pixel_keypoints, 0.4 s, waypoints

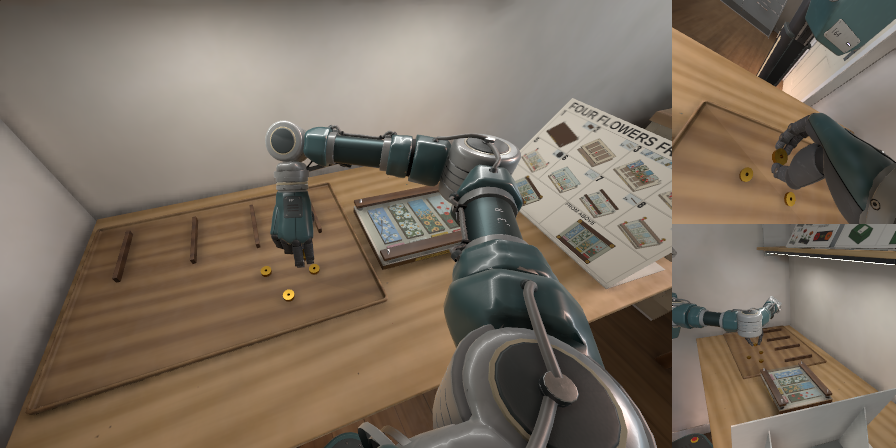R -64 61 557, -1 69 73, 6 72 -69, 18, tips 15 29 124, 24 62 125, 6 62 125, -10 43 56, -22 42 51. Base. Head -38 46. Camera 558, 0 -69 -72

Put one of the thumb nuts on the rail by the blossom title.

R539463564531519543537530566t501512496i499495499m500493497r499500500l501499501 B500500500
